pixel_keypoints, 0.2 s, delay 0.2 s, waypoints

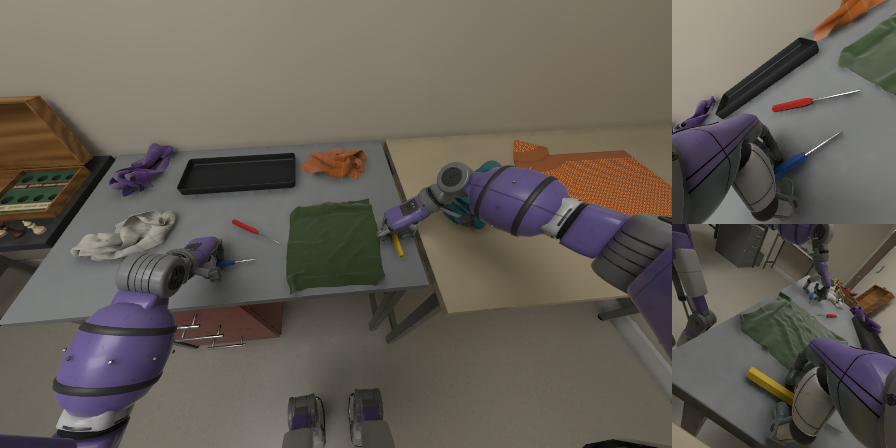R 165 42 631, 0 58 81, -99 11 -8, 16, tips 17 25 107, 17 68 108, 6 43 74, -10 40 66. L -299 109 584, 0 58 82, 17 80 -57, 16, tips 17 -25 107, 17 -69 108, 6 -43 75, -10 -40 66. Base. Head -5 55. Camera 1342, 0 -57 -82

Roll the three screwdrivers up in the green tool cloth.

R568485509564522508549524507t500500500i500501500m500500500r500500500 L364527513385573507387551514t500500500i500500500m501500499r500500500 B500501500
